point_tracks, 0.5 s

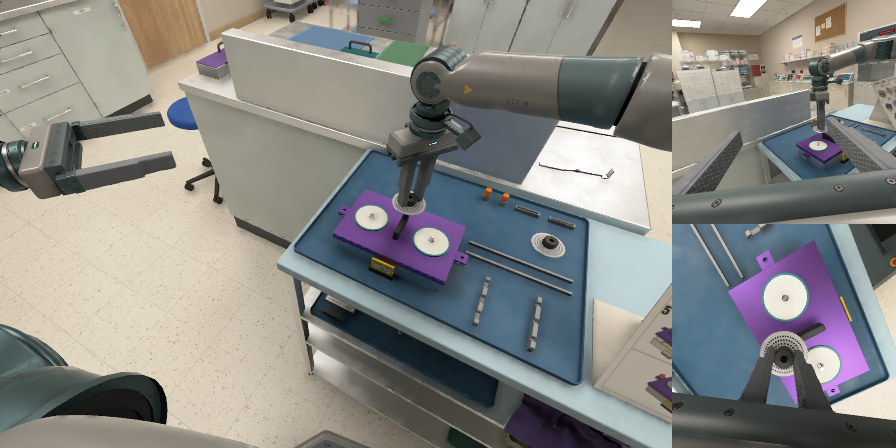R 161 -58 676, 1 65 76, -91 31 -26, 28. L -284 -138 506, 89 -30 35, 46 64 -61, 128. Base. Camera 598, 0 -65 -76
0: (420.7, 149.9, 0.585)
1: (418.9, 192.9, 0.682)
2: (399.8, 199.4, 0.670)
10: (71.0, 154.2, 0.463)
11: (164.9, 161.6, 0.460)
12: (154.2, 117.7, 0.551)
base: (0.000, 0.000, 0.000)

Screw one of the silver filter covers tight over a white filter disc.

0: (378.5, 156.6, 0.591)
1: (379.1, 198.0, 0.689)
2: (365.9, 205.5, 0.674)
10: (70.8, 154.4, 0.464)
11: (164.7, 161.8, 0.461)
12: (153.9, 117.8, 0.551)
